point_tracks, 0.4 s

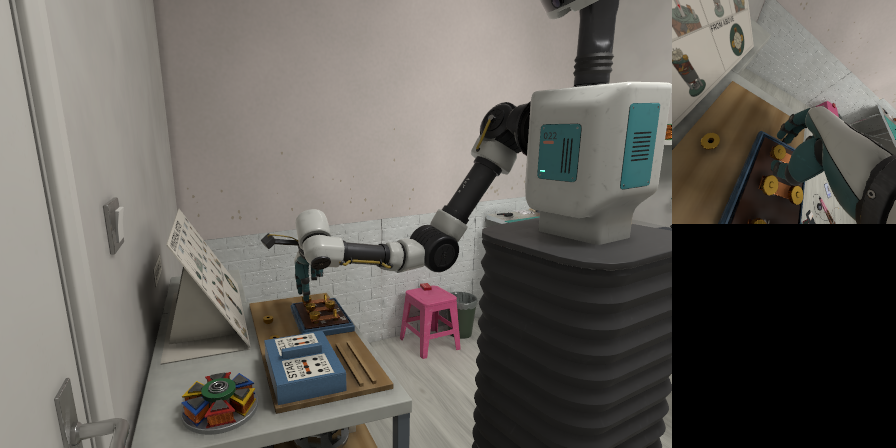R -82 179 1100, 3 97 23, -18 -22 96, 35, tips 14 21 124, 24 71 125, 6 71 125, -10 40 61, -22 40 54. Base. Camera 493, -3 -97 -23
0: (301.6, 247.4, 1.073)
1: (304.8, 295.8, 1.074)
2: (302.5, 287.9, 1.127)
3: (0.014, 0.021, 0.124)
4: (0.024, 0.071, 0.125)
5: (0.006, 0.071, 0.125)
6: (-0.010, 0.040, 0.061)
7: (-0.022, 0.040, 0.054)
base: (0.000, 0.000, 0.000)

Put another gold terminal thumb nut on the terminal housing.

0: (286.5, 246.3, 1.055)
1: (295.3, 294.4, 1.062)
2: (282.8, 288.6, 1.101)
3: (0.014, 0.022, 0.124)
4: (0.024, 0.070, 0.125)
5: (0.006, 0.072, 0.125)
6: (-0.010, 0.040, 0.064)
7: (-0.021, 0.039, 0.059)
